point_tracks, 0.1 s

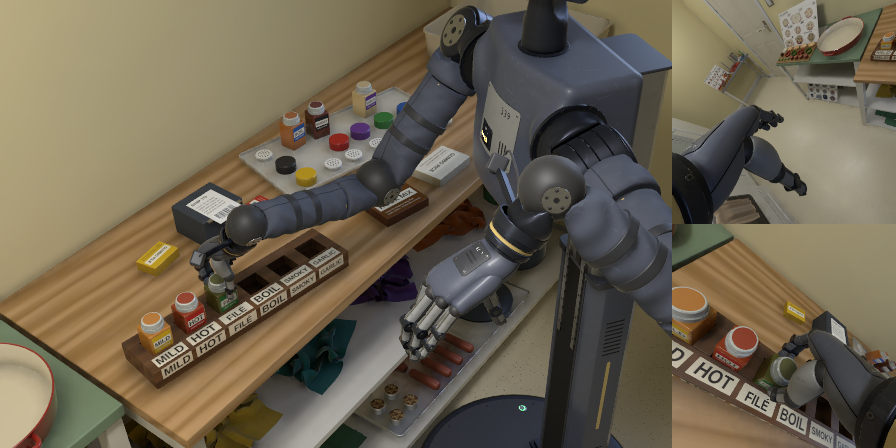R -229 121 1752, 7 79 61, -70 -40 60, 49, tips 16 14 124, 24 78 125, 7 78 125, -10 43 56, -22 41 51. L 145 128 1091, 6 79 61, 96 -21 17, 96, tips 15 12 123, 21 -106 124, 4 -106 125, -13 -107 122, -28 -104 102. Base. Camera 1238, -6 -79 -61
0: (209.2, 237.0, 1.679)
1: (229.6, 292.3, 1.732)
2: (208.1, 277.0, 1.773)
3: (0.016, 0.014, 0.124)
4: (0.024, 0.078, 0.125)
5: (0.007, 0.078, 0.125)
6: (-0.010, 0.043, 0.056)
7: (-0.022, 0.041, 0.051)
10: (455.1, 251.9, 1.017)
11: (497.2, 316.4, 1.101)
12: (408.4, 338.2, 1.080)
13: (0.015, 0.012, 0.123)
14: (0.021, -0.106, 0.124)
15: (0.004, -0.106, 0.125)
16: (-0.013, -0.107, 0.122)
17: (-0.028, -0.104, 0.102)
base: (0.000, 0.000, 0.000)

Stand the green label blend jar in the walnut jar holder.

0: (207.5, 228.1, 1.667)
1: (230.9, 286.1, 1.714)
2: (203.5, 266.8, 1.766)
3: (0.015, 0.003, 0.124)
4: (0.024, 0.089, 0.125)
5: (0.007, 0.089, 0.125)
6: (-0.010, 0.041, 0.061)
7: (-0.021, 0.038, 0.054)
10: (455.1, 251.7, 1.017)
11: (497.3, 316.2, 1.100)
12: (408.5, 338.1, 1.080)
